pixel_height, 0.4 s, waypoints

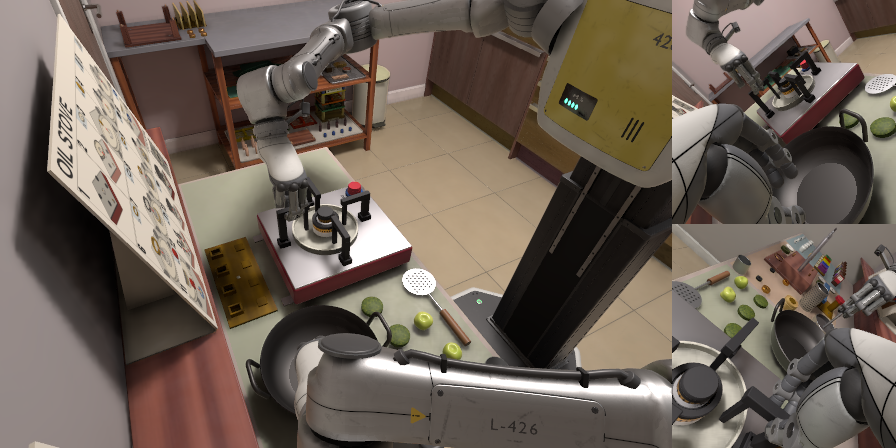R -86 543 604, -8 100 -5, 45 -1 -89, 7, tips 17 38 134, 26 61 136, 7 61 136, -11 46 60. L 1 541 240, -3 98 20, 18 20 -96, 26, tips 15 -30 134, 26 -72 136, 7 -72 135, -11 -43 71. Base. Camera 699, 1 69 72, 100 -1 0

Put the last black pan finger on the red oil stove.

R290210153500500500493t502521493i498490496m499489494r500500500 L331386158500500500501t500500500i500499500r500499500 B500500500
